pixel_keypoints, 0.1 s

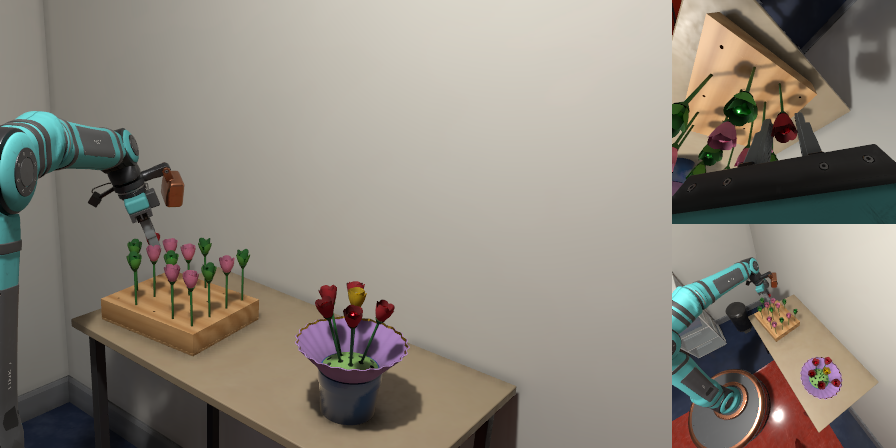R -416 37 1629, 27 87 41, -31 -32 90, 31. Base. Camera 735, 6 -95 -32

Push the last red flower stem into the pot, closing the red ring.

R297423490318499492317489489 B500500500
